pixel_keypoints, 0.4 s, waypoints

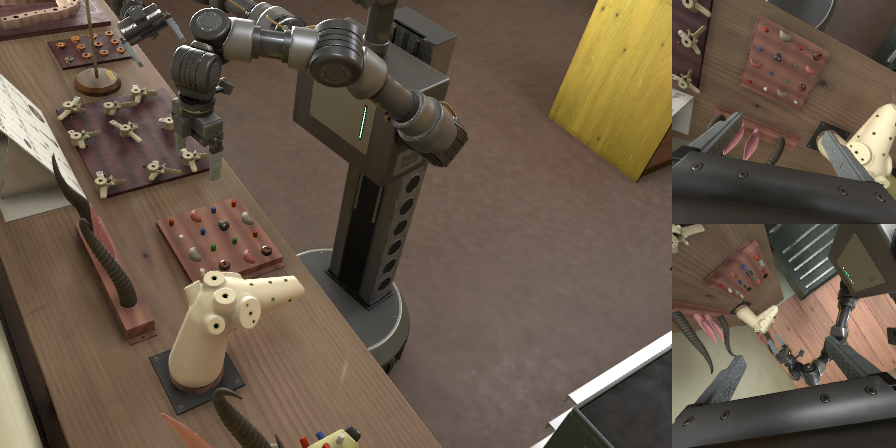R -438 -434 1598, 56 74 -36, 82 -54 17, 110. L -284 -135 1321, -13 72 68, 68 57 -46, 110. Base. Camera 1162, 13 -72 -68

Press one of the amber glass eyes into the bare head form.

R303196496304259494348221498 L361328500 B500500500
